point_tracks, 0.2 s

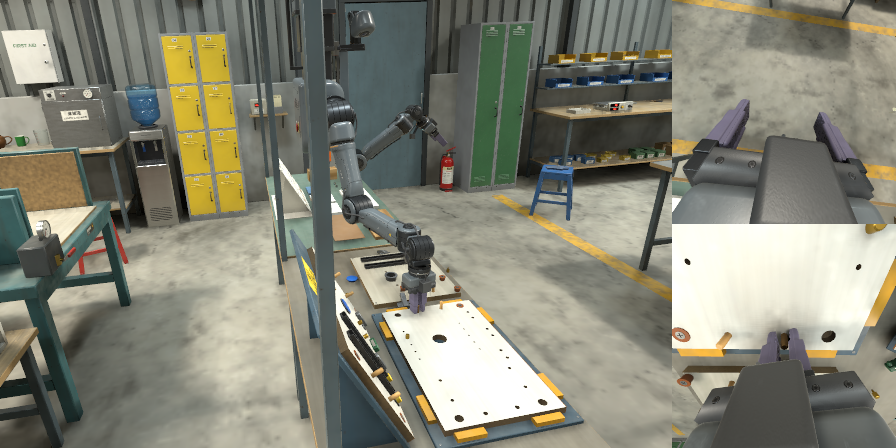R 258 264 1405, 3 93 37, -92 18 -36, 17. L 524 -422 2244, 70 58 42, 19 42 -89, 94. Base. Camera 821, -4 -93 -37
0: (418.0, 273.0, 1.360)
1: (421.5, 305.1, 1.412)
2: (411.5, 308.0, 1.399)
10: (424.1, 123.5, 2.193)
11: (443.2, 142.4, 2.193)
12: (434.3, 136.6, 2.294)
base: (0.000, 0.000, 0.000)

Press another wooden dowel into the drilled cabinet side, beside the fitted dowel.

0: (418.2, 268.9, 1.355)
1: (421.7, 301.3, 1.407)
2: (411.6, 304.2, 1.393)
10: (424.1, 123.5, 2.193)
11: (443.2, 142.5, 2.193)
12: (434.3, 136.7, 2.294)
